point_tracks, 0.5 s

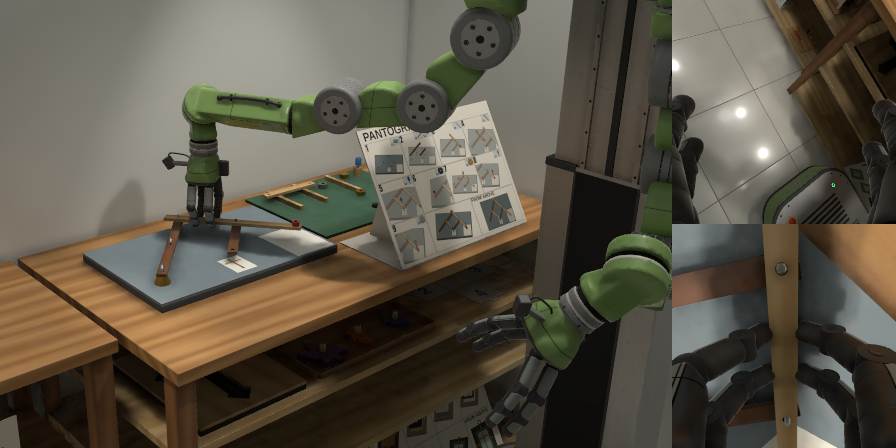R -283 -12 2012, -2 93 38, 14 -37 92, 14, tips 18 -14 146, 18 15 146, -18 15 146, -18 -14 146. L 207 213 1270, -69 61 38, -16 -64 75, 126, tips 18 74 147, 18 -74 147, -18 -74 147, -18 74 147. Base. Camera 809, 2 -93 -38
0: (203.2, 165.2, 1.967)
1: (202.7, 220.5, 1.997)
2: (206.9, 214.8, 2.028)
3: (0.018, -0.014, 0.146)
4: (0.018, 0.015, 0.146)
5: (-0.018, 0.015, 0.146)
6: (-0.018, -0.014, 0.146)
10: (554.7, 328.4, 1.224)
11: (472.1, 339.1, 1.325)
12: (502.0, 421.3, 1.216)
13: (0.018, 0.074, 0.147)
14: (0.018, -0.074, 0.147)
15: (-0.018, -0.074, 0.147)
16: (-0.018, 0.074, 0.147)
base: (0.000, 0.000, 0.000)

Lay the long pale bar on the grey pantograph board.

0: (203.6, 166.1, 1.968)
1: (203.9, 220.2, 2.004)
2: (206.4, 216.8, 2.023)
3: (0.018, -0.008, 0.144)
4: (0.018, 0.006, 0.143)
5: (-0.018, 0.006, 0.143)
6: (-0.018, -0.005, 0.143)
10: (554.5, 328.5, 1.224)
11: (472.0, 339.2, 1.325)
12: (501.8, 421.4, 1.216)
